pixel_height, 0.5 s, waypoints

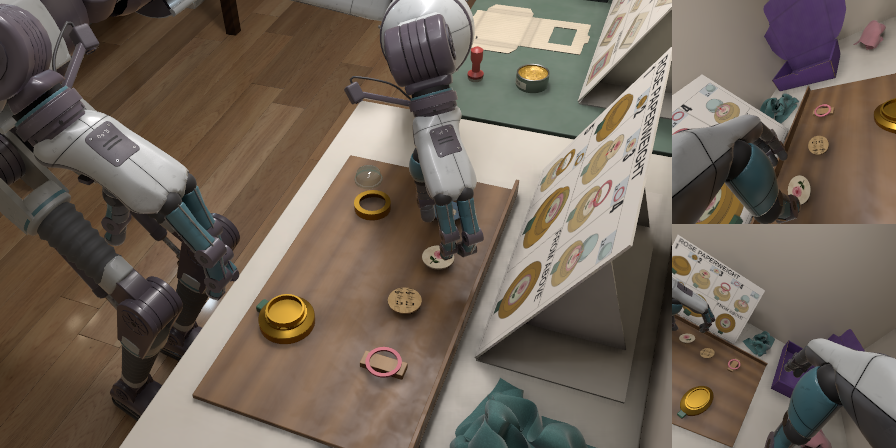R -215 547 562, 0 100 0, 88 0 -48, 119, tips 21 -14 152, 30 130 154, 6 130 155. L 98 751 791, 1 100 1, -34 0 94, 59, tips 21 -18 153, 30 -98 155, 6 -98 154. Camera 834, -5 68 73, 100 7 0

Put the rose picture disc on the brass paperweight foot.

R166251287 L435254025500506500501t500500500m500499501
